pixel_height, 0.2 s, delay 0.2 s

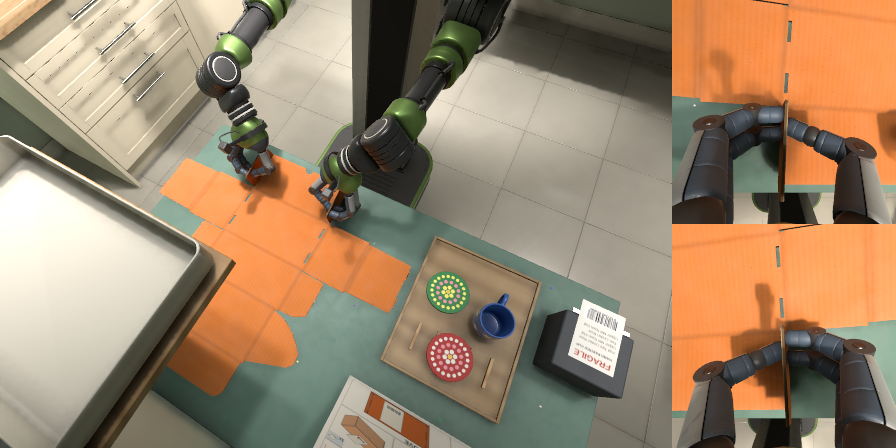R -240 712 445, -15 91 -38, -88 4 47, 0, tips 0 -6 128, 12 8 130, -12 8 130. L -47 712 341, -24 92 -33, -87 -5 50, 0, tips 0 7 128, 12 -7 130, -12 -7 130. Base. Camera 753, -5 91 40, 100 5 0

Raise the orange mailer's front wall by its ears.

R250157043529499484500t500518486i500484491m500486491 L326192044530500484501t500483487i500515490m500515490 B500500500
